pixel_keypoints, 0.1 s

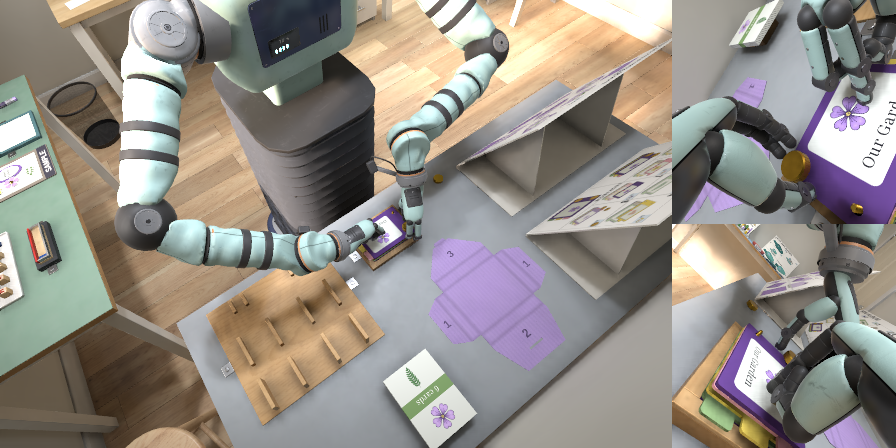R 88 32 883, 45 25 86, 75 -63 -20, 0, tips 18 37 68, 14 42 105, 5 37 63. L 167 5 884, 8 49 87, -19 -85 49, 34, tips 13 -16 104, 20 -63 105, 5 -62 105. Base. Camera 819, -9 -50 -86

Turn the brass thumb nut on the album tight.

R515501503533524502540516502t500501500i499504500m500500500 L574460501564492496577512504t500495500i500505500m500505500 B500500500
